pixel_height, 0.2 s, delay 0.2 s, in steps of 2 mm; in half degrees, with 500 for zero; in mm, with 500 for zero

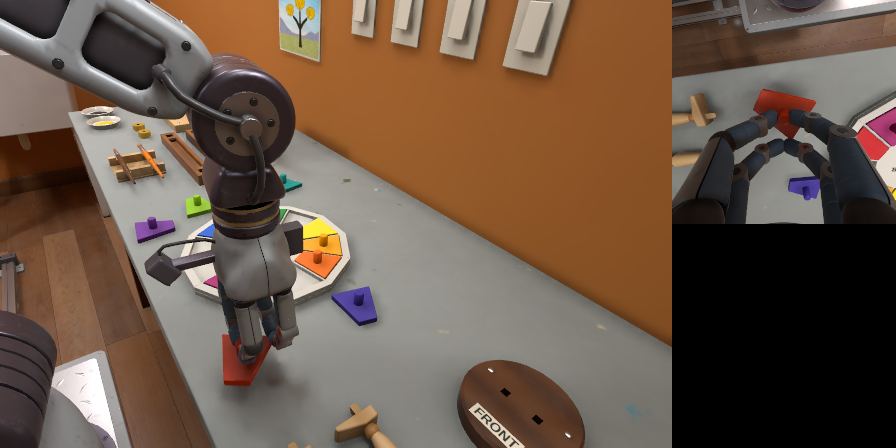R -70 344 309, 1 100 -1, -49 1 87, 8, tips 18 -12 146, 18 12 146, -18 5 143, -18 -6 144. Camera 1201, 2 53 85, 100 -4 0

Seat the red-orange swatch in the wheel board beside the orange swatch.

R273316429499574497492t500513494i500482491m500488494r500512495
